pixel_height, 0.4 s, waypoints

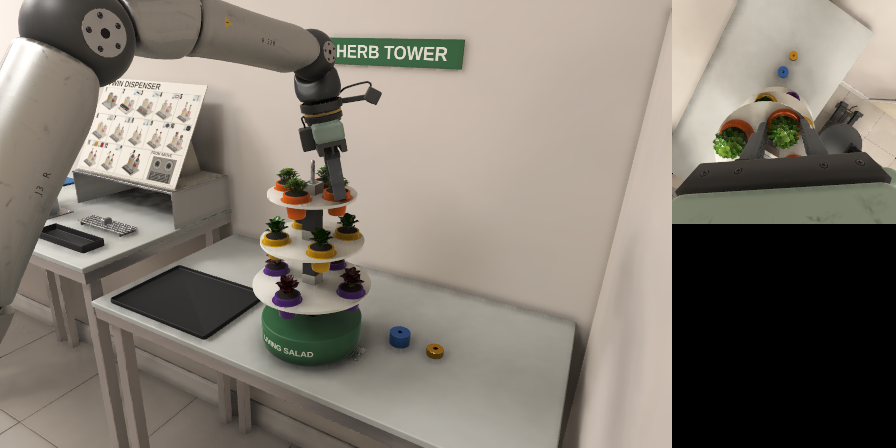R 8 232 794, 20 98 3, 14 0 -99, 45. Base. Camera 560, 1 35 94, 100 -2 0

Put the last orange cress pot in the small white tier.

R336187328500500500513 B500500500
